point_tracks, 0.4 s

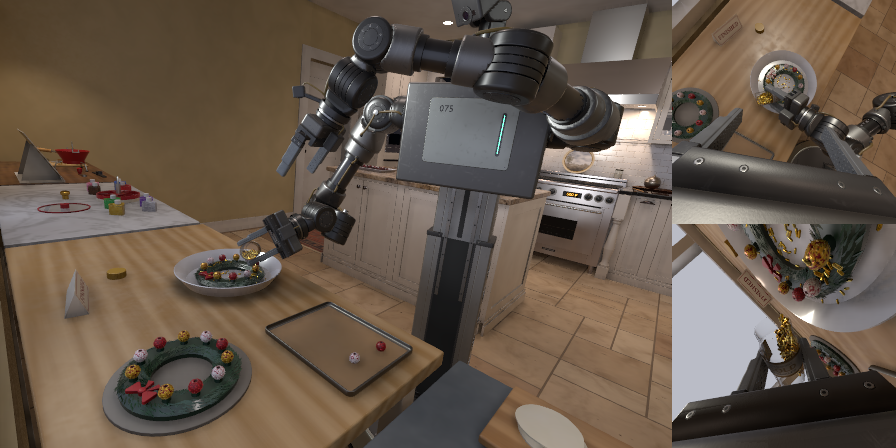R -208 66 797, -78 41 -48, 46 89 3, 41. L -82 -123 742, -55 72 42, 44 -19 88, 110. Camera 389, 9 -96 -25
0: (289.7, 229.5, 0.854)
1: (240.8, 239.5, 0.796)
2: (252.9, 262.5, 0.798)
10: (327.4, 120.8, 0.691)
11: (312.5, 166.0, 0.800)
12: (280.8, 168.4, 0.685)

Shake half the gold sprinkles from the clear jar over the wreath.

0: (289.3, 229.9, 0.864)
1: (242.0, 241.4, 0.806)
2: (251.9, 260.5, 0.808)
10: (327.3, 120.8, 0.691)
11: (312.4, 166.1, 0.799)
12: (280.6, 168.5, 0.684)
